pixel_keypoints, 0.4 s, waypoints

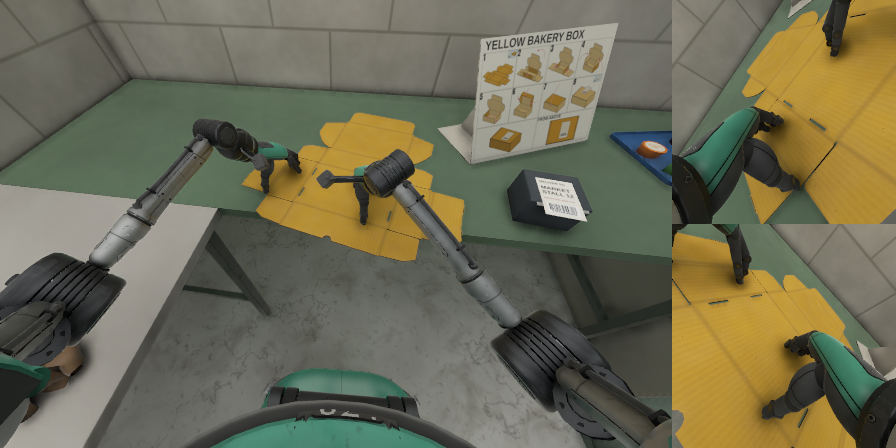R 62 -56 610, -1 57 82, -6 -82 56, 96, tips 15 -9 124, 21 106 124, 4 107 125, -13 107 122, -28 104 102. L -147 -118 661, 1 57 82, -66 62 -42, 96, tips 7 2 124, 21 -106 124, 5 -111 125, -12 -107 122, -28 -104 102. Base. Head 4 46. Camera 474, -1 -60 -80

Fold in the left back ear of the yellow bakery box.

R529417521526497520521443517t502492498i500500500m500500500r500500500l500500500 L436387527430461519462423524t519510498i500500500m499509501 B495501499 E500500
